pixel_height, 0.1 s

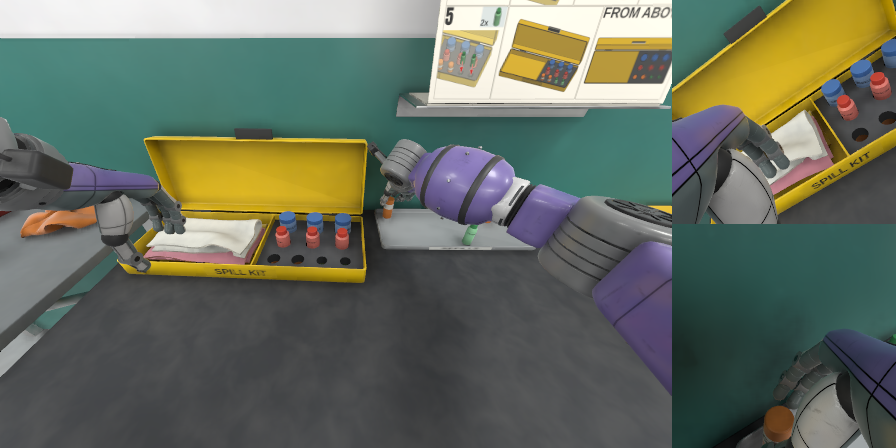R 158 341 556, -26 89 37, 81 -1 58, 39, tips 15 20 125, 24 74 125, 6 74 126, -10 40 66. L -253 219 237, 0 100 0, -1 0 -100, 60, tips 15 -9 124, 21 -84 125, 4 -84 125, -13 -85 121. Base. Head 0 38. Camera 412, 0 62 79, 100 0 0

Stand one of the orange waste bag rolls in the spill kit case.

R389199065500500500499t500501500i500500500m500500500r500500500 L159242192500500500501t500500500i500500500m500500500r500500500
